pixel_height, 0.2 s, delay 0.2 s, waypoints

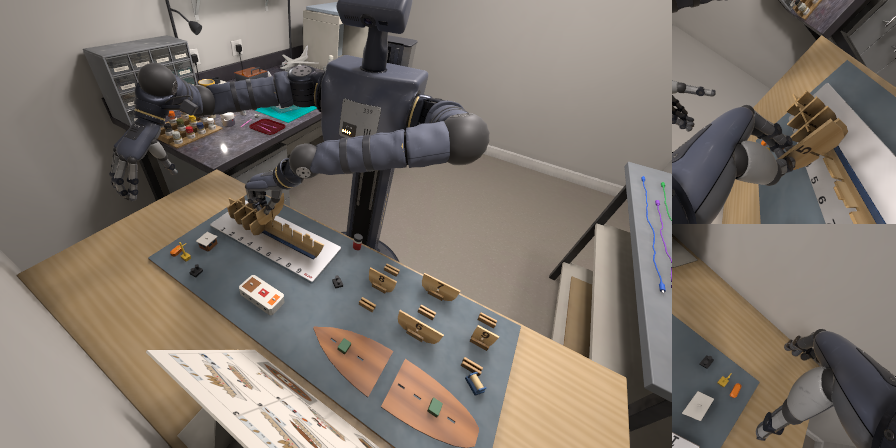R -405 436 595, 0 100 0, -45 0 -89, 96, tips 15 -12 123, 21 106 124, 4 106 125, -13 107 122, -28 104 102. L -160 527 625, -18 98 -8, 84 11 -53, 0, tips 15 -39 124, 24 -53 126, 6 -54 125, -10 -42 56, -22 -42 51. Base. Camera 671, 4 67 74, 100 -6 0

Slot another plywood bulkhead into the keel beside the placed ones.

R152182234t500500500 L265219104500502501500t502486495i498508497m499507497r500501500l501501500 B500500500
